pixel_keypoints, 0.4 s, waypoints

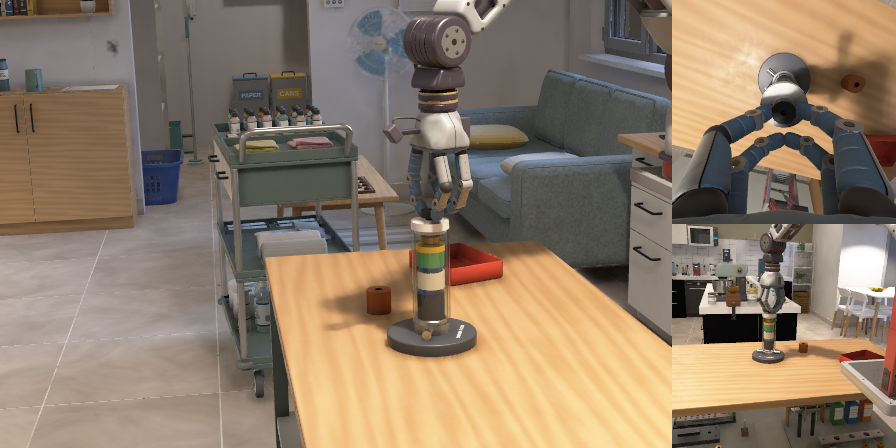R 158 -24 1649, 4 97 23, -46 -19 87, 20, tips 18 -18 146, 18 18 146, -18 6 141, -18 -6 141. Camera 572, -3 -97 -23

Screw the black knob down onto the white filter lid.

R601361490598481494605476486t500516494i499478491m500493496r500507496
